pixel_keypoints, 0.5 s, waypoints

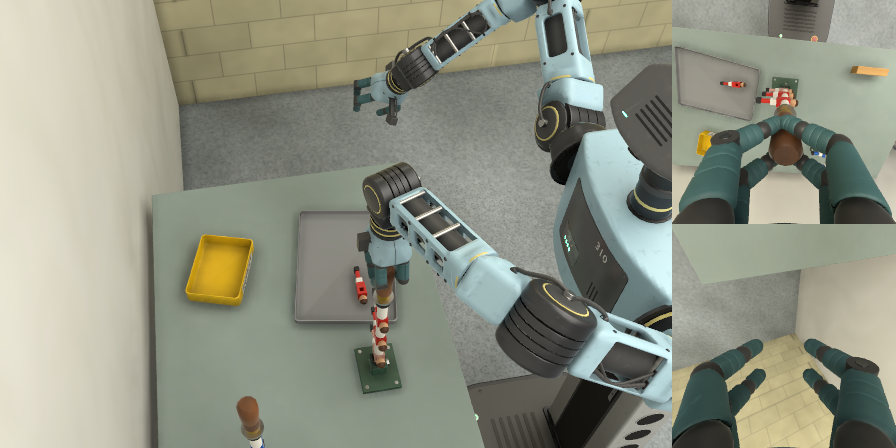R 77 -280 1716, -40 17 90, -91 -10 -39, 42, tips 19 -29 131, 19 29 131, -19 29 131, -19 -29 131. L 81 84 1252, 0 60 80, 25 77 -58, 0, tips 21 3 126, 19 -7 128, -19 -5 128, -19 8 129. Base. Camera 1403, -1 -60 -80

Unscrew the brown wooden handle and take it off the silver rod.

R555297482546341481518333481t500501500i500500500m500500500r500500500 L551510497551593490544555505t499523505i500482503m500485503r500513502 B500500500
